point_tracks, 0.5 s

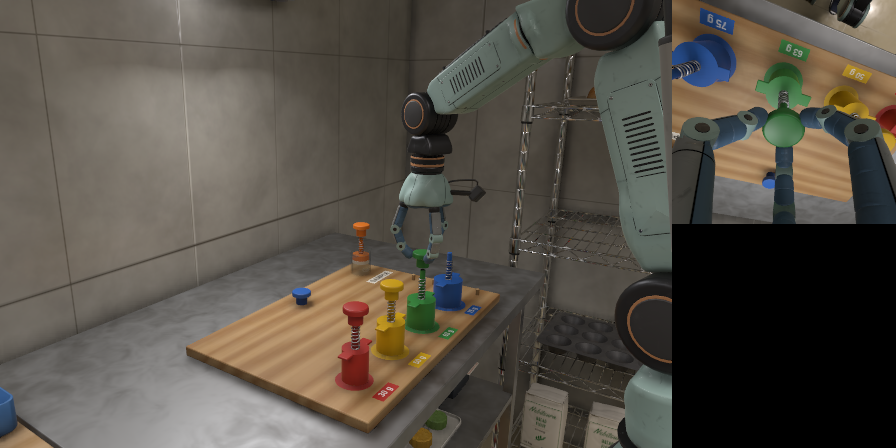R 162 51 978, 0 97 26, -72 18 -67, 34, tips 0 -25 147, 21 13 146, -21 13 146. Base. Camera 477, 0 -97 -26
0: (425.2, 187.0, 0.947)
1: (431.0, 247.8, 0.996)
2: (413.4, 254.0, 0.960)
3: (0.000, -0.025, 0.147)
4: (0.021, 0.013, 0.146)
5: (-0.021, 0.013, 0.146)
base: (0.000, 0.000, 0.000)

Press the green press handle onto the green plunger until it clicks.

0: (425.6, 188.7, 0.948)
1: (429.2, 250.2, 0.992)
2: (416.3, 254.7, 0.966)
3: (0.000, -0.010, 0.140)
4: (0.003, 0.001, 0.137)
5: (-0.002, 0.002, 0.137)
